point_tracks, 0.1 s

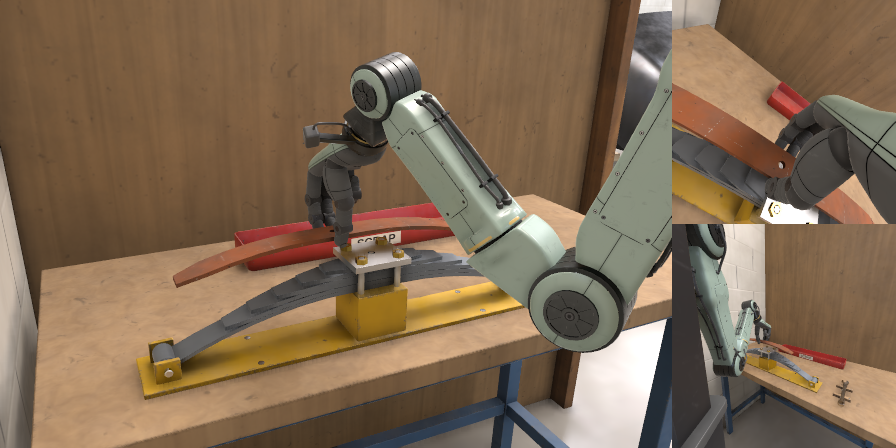R -5 8 922, 0 94 35, -40 -32 86, 39, tips 20 26 149, 31 84 150, 8 84 150, -14 52 67. Base. Camera 516, 0 -94 -35
0: (331.4, 151.9, 0.880)
1: (339.5, 234.3, 0.896)
2: (324.3, 222.0, 0.947)
3: (0.020, 0.026, 0.149)
4: (0.031, 0.084, 0.150)
5: (0.008, 0.084, 0.150)
6: (-0.014, 0.052, 0.067)
base: (0.000, 0.000, 0.000)

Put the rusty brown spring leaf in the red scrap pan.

0: (338.7, 141.9, 0.923)
1: (343.7, 219.3, 0.945)
2: (332.8, 210.8, 0.983)
3: (0.022, 0.057, 0.140)
4: (0.029, 0.068, 0.146)
5: (0.007, 0.069, 0.144)
base: (0.000, 0.000, -0.001)
